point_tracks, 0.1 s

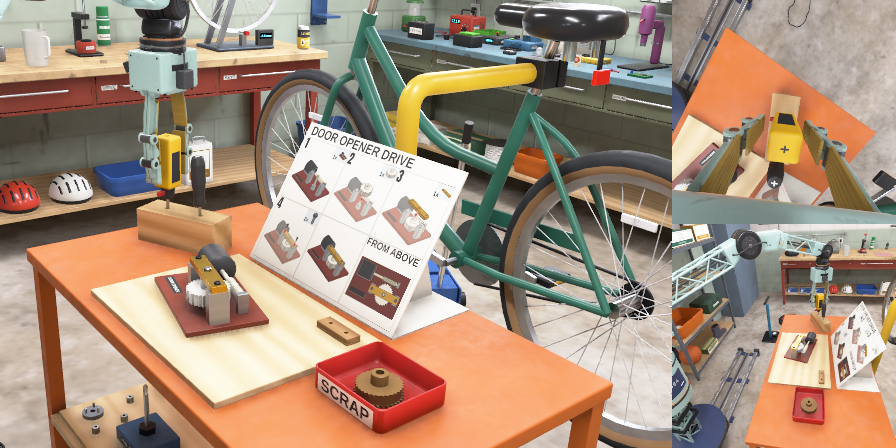R -348 -117 1616, -4 94 34, 44 -29 85, 76. Camera 1474, 4 -94 -35
0: (164.3, 108.7, 1.575)
1: (151.5, 171.7, 1.575)
2: (180.5, 160.9, 1.657)

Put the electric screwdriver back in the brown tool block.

0: (163.2, 83.8, 1.559)
1: (150.2, 147.5, 1.559)
2: (179.6, 137.9, 1.641)
